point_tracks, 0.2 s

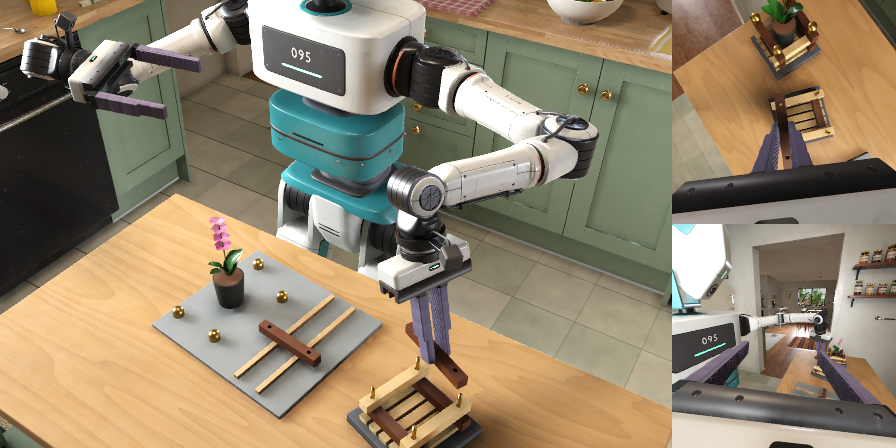R -269 -232 1228, 96 22 -18, -28 69 -67, 128. L 148 188 1082, 16 90 41, -85 34 -40, 17. Base. Camera 952, -1 -79 -61
0: (111.8, 73.3, 1.249)
1: (193.9, 62.3, 1.277)
2: (156.8, 111.8, 1.179)
10: (425.6, 279.5, 1.033)
11: (424.3, 354.0, 1.075)
12: (444.0, 344.0, 1.090)
base: (0.000, 0.000, 0.000)

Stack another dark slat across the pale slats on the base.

0: (112.0, 73.3, 1.249)
1: (194.1, 62.2, 1.277)
2: (157.0, 111.8, 1.179)
10: (428.4, 291.5, 1.041)
11: (434.0, 363.2, 1.084)
12: (443.7, 357.0, 1.094)
